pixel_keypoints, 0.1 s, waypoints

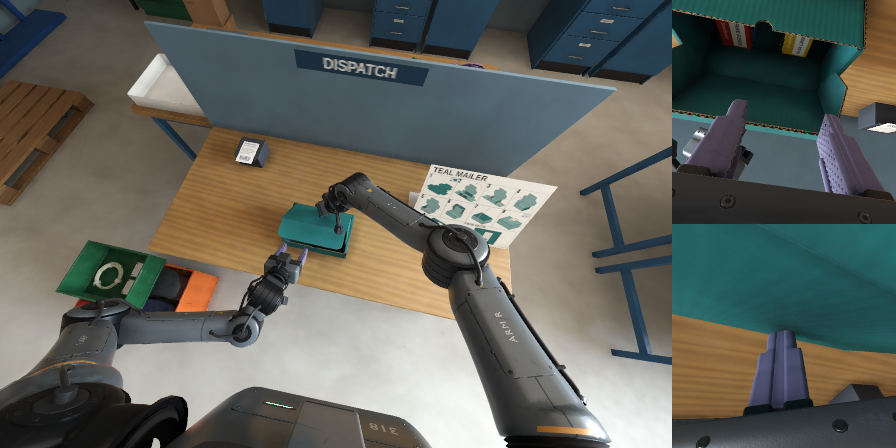R -44 -52 856, -29 11 95, -89 33 -31, 0. L -136 88 730, 17 -43 89, -97 -21 9, 60. Base. Head 10 69. Camera 1721, 0 -36 -93

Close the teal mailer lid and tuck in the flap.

R496472506490480505485483505 L443574500446535500469543500 B500500500 E499500
